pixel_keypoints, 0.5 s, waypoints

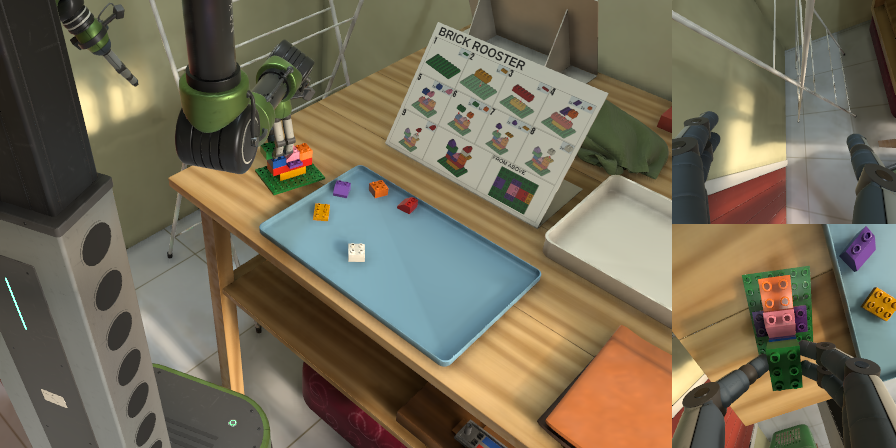R -128 -168 1479, -3 75 66, 47 60 -65, 25, tips 0 -21 144, 12 21 146, -12 21 146. L -492 -378 1545, 12 13 98, 56 81 -18, 126, tips 0 75 145, 12 -74 147, -12 -74 147. Base. Camera 951, 4 -75 -66

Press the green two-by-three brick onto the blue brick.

R436313504436381500442391506t500524490i500476490m500477491 L255214500297284500265209500 B500500500
